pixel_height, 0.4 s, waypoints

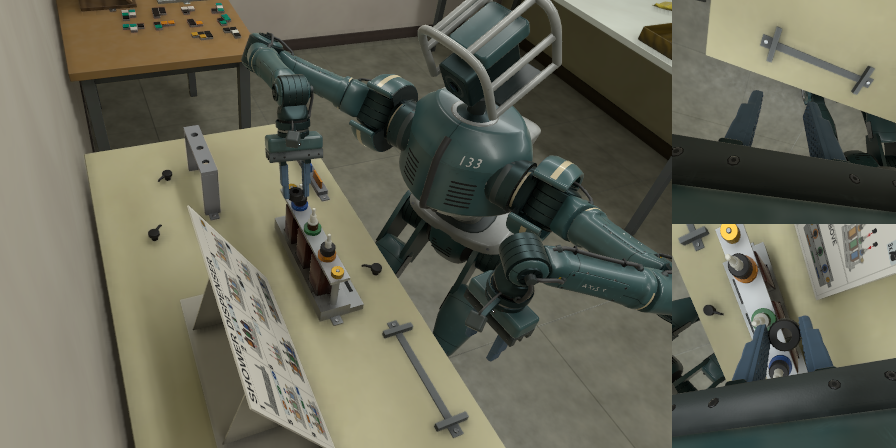R -15 760 880, 10 93 -37, -96 -1 -28, 31. L 321 764 531, 0 100 0, -51 0 86, 44. Base. Camera 995, 6 69 72, 100 -9 0

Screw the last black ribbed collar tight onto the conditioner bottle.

R314204203500487499469 L482340231 B500500500
